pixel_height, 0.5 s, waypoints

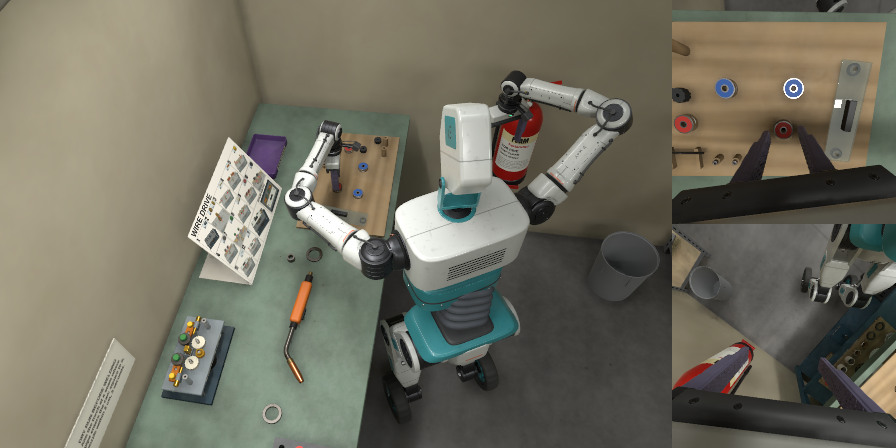R 452 1381 1276, 0 100 0, -94 0 -33, 128. L -112 1540 1278, 0 100 0, -3 0 -100, 50. Base. Camera 1600, -6 82 57, 100 7 0

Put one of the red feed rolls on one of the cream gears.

R498143219500500500500 L335181051500500500500 B500500500
